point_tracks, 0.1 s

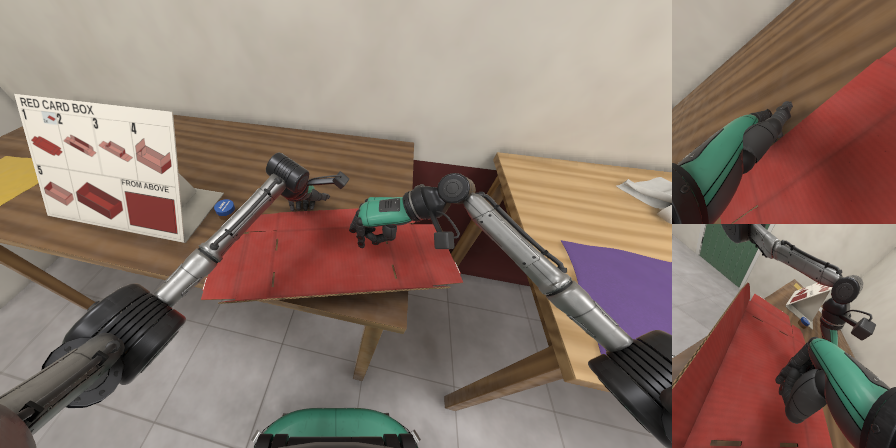R 60 43 563, -23 62 75, -96 -28 -6, 0, tips 21 44 80, 17 48 124, 6 43 75, -10 40 66, -23 39 60. L -75 -15 681, 0 77 64, -1 64 -77, 0, tips 65 -96 79, 23 -80 105, 5 -84 111, -13 -79 106, -30 -75 109. Base. Head 0 42. Camera 1306, 0 -66 -75
0: (381.6, 206.3, 0.472)
1: (366.3, 243.5, 0.563)
2: (357.8, 241.0, 0.562)
3: (0.021, 0.044, 0.080)
4: (0.017, 0.048, 0.124)
5: (0.006, 0.043, 0.075)
6: (-0.010, 0.040, 0.066)
7: (-0.023, 0.039, 0.060)
10: (303.7, 178.5, 0.603)
11: (306.7, 220.0, 0.673)
12: (307.4, 215.3, 0.688)
13: (0.065, -0.096, 0.079)
14: (0.023, -0.080, 0.105)
15: (0.005, -0.084, 0.111)
16: (-0.013, -0.079, 0.106)
17: (-0.030, -0.075, 0.109)
base: (0.000, 0.000, 0.000)
head: (-0.001, 0.734)

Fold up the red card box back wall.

0: (365.1, 211.8, 0.473)
1: (350.4, 247.4, 0.564)
2: (341.9, 244.8, 0.563)
4: (0.017, 0.048, 0.125)
6: (-0.010, 0.040, 0.067)
7: (-0.022, 0.039, 0.060)
10: (303.7, 178.7, 0.602)
11: (306.8, 220.2, 0.671)
12: (307.5, 215.6, 0.687)
14: (0.023, -0.081, 0.105)
15: (0.005, -0.085, 0.111)
16: (-0.014, -0.078, 0.105)
17: (-0.031, -0.079, 0.110)
head: (-0.003, 0.734)
